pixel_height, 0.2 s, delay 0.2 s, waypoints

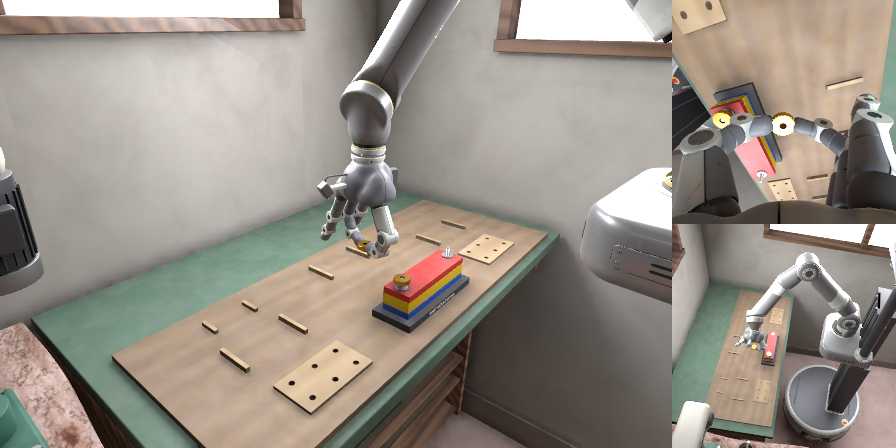R 55 395 784, -1 100 0, -51 -1 86, 22, tips 0 -25 157, 30 101 174, 0 20 159, -30 102 174. Base. Camera 516, 0 40 92, 100 0 0

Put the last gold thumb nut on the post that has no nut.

R411241119499499499486t500507497i500506496m500488495r500507496 B500500500
